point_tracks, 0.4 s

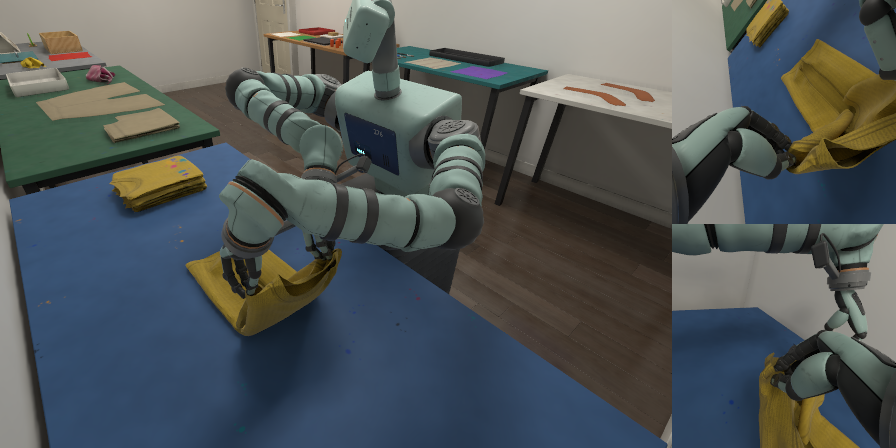R -12 50 637, 30 93 21, -50 34 -80, 0, tips 14 39 102, 19 49 106, 4 45 105. L -134 102 566, 11 89 45, 77 21 -61, 0, tips 11 -37 102, 17 -45 105, 3 -45 104. Base. Camera 582, 0 -82 -57
0: (306.5, 186.2, 0.612)
1: (331.0, 249.2, 0.645)
2: (325.1, 253.8, 0.629)
3: (0.014, 0.039, 0.102)
4: (0.019, 0.049, 0.106)
5: (0.004, 0.045, 0.105)
10: (230.4, 219.6, 0.512)
11: (252.8, 290.6, 0.560)
12: (244.7, 286.5, 0.572)
13: (0.011, -0.037, 0.102)
14: (0.017, -0.045, 0.105)
15: (0.003, -0.045, 0.104)
base: (0.000, 0.000, 0.000)

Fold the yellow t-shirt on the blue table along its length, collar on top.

0: (306.3, 191.5, 0.620)
1: (330.5, 253.5, 0.653)
2: (324.7, 258.1, 0.638)
3: (0.016, 0.062, 0.089)
4: (0.017, 0.029, 0.096)
5: (0.004, 0.036, 0.100)
10: (231.6, 225.9, 0.521)
11: (254.1, 295.5, 0.567)
12: (246.2, 291.4, 0.580)
13: (0.016, -0.060, 0.089)
14: (0.016, -0.027, 0.095)
15: (0.004, -0.037, 0.100)
